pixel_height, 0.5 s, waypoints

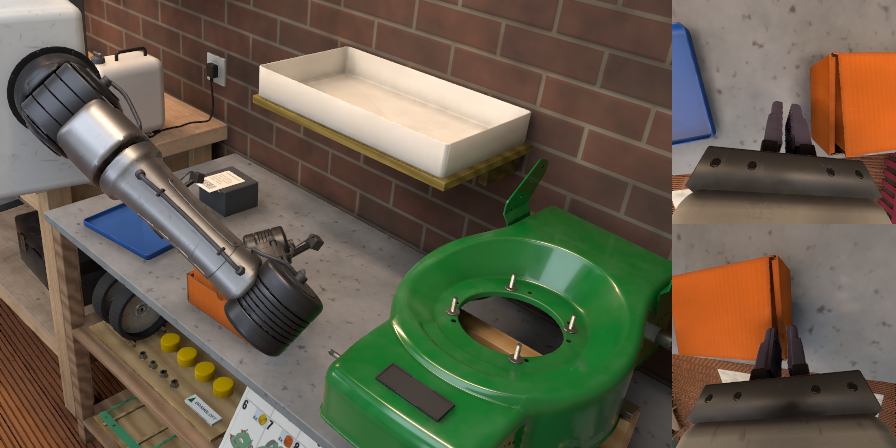R -47 841 1182, 12 88 45, 79 19 -58, 11. L -256 857 1403, 47 84 29, 58 -5 -81, 8. Base. Camera 960, 4 49 87, 100 -8 0

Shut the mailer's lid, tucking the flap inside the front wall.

R239272124452505514519 L185198135573534516522 B500500500
